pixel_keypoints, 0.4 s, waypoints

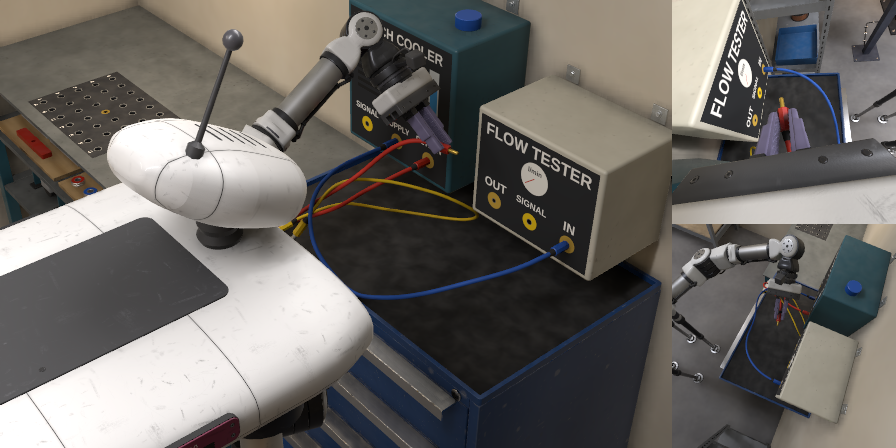R 174 -137 1720, 59 81 2, -62 46 -64, 14. Base. Camera 2143, -2 -81 -58

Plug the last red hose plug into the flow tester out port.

R557334493608400507607410511 B500500500
